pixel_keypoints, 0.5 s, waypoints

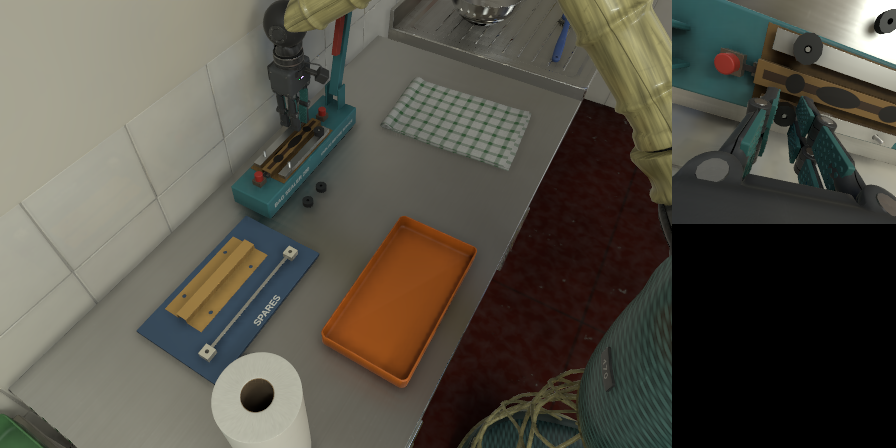R -96 -247 1144, 1 62 79, -51 68 -53, 22. Base. Camera 832, -1 -62 -78

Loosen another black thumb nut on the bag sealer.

R455274501456335499463346502 B500500499
